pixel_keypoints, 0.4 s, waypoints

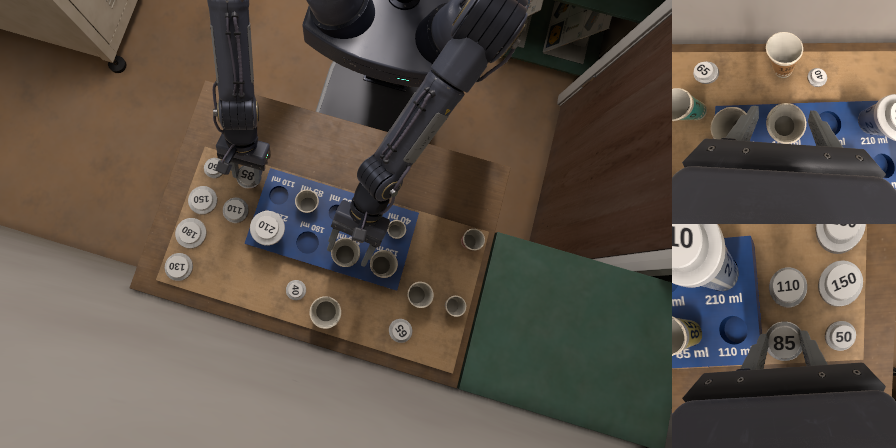R -217 -119 1086, -10 47 88, -96 -27 3, 46. L 28 65 1004, -25 68 68, -92 -40 6, 72. Base. Camera 1119, 0 -15 -99

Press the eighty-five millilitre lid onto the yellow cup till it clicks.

R450402445463451452439444451 L581549472548578491584596492 B500500500
